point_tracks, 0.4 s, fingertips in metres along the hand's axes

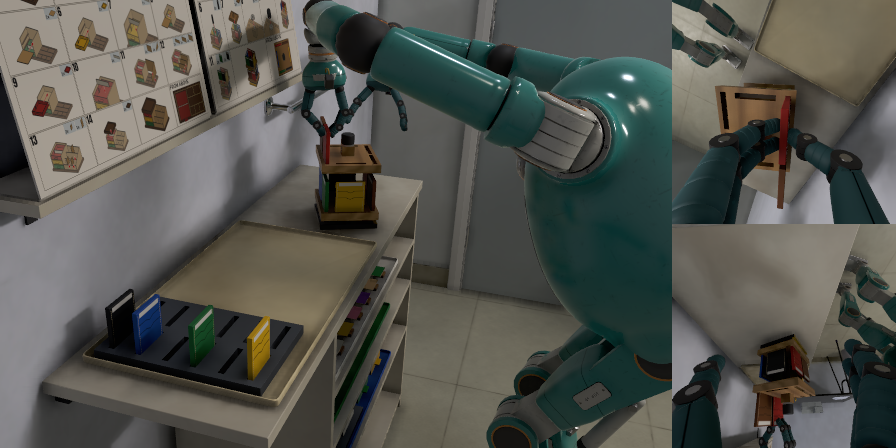R 102 -263 1709, -19 97 -17, 95 14 -27, 126, tips 0 -75 146, 12 74 147, -12 74 147. L -20 -203 1431, 4 91 40, -99 8 -9, 3, tips 0 10 145, 12 -10 146, -12 -10 146. Base. Camera 611, 3 -92 -40
0: (383.2, 76.3, 1.729)
1: (347.5, 117.1, 1.728)
2: (402.9, 122.8, 1.689)
3 thumb: (0.000, -0.075, 0.146)
4 index: (0.012, 0.074, 0.147)
5 middle: (-0.012, 0.074, 0.147)
10: (322.8, 71.7, 1.382)
11: (320.3, 128.5, 1.430)
12: (330.8, 127.8, 1.432)
13 thumb: (0.000, 0.010, 0.145)
14 index: (0.012, -0.010, 0.146)
15 middle: (-0.012, -0.010, 0.146)
base: (0.000, 0.000, 0.000)

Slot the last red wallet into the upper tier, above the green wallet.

0: (383.3, 76.1, 1.729)
1: (347.5, 117.0, 1.728)
2: (402.9, 122.8, 1.689)
10: (322.8, 72.2, 1.383)
11: (318.6, 129.1, 1.430)
12: (332.4, 128.1, 1.432)
13 thumb: (0.000, 0.014, 0.145)
14 index: (0.012, -0.014, 0.147)
15 middle: (-0.012, -0.014, 0.147)
